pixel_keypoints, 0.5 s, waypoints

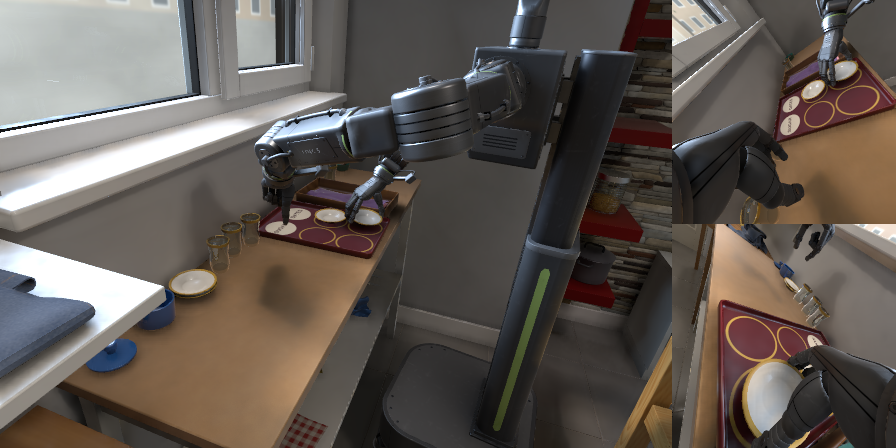R 86 -18 1164, -5 90 42, -90 14 -40, 81, tips 13 -11 102, 18 91 103, 3 90 103, -10 85 102, -23 82 89. L -110 -20 877, -5 90 43, 18 43 -88, 21, tips 13 -16 105, 13 -63 106, 5 -37 63, -8 -34 55, -18 -33 50. Base. Camera 514, 5 -90 -43

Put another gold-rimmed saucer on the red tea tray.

R531434501542489501514496504t500511502i499486504m500500500r500500500l500501499 L448404500449491497448478503t500500500i500500500m500500499l500500500 B500500500
